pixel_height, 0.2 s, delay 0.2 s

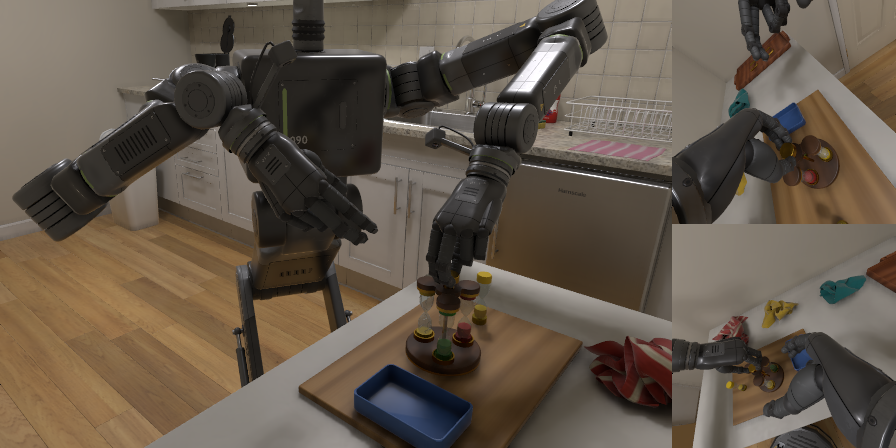R 20 210 621, 68 60 42, 30 29 -91, 84, tips 15 -3 125, 24 96 125, 6 97 125, -10 40 66, -21 39 59. L 164 315 645, -1 100 0, 63 0 78, 19, tips 16 -30 124, 23 -64 125, 6 -63 125, -10 -43 56, -22 -42 51. Base. Camera 463, 0 35 94, 100 0 0

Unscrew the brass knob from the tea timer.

R349207254500500500499t500501500i500500500m500500500r499500500l500500500 L449273145501453499485t501478492i498511496m500509496r500500500l500500500 B500500500
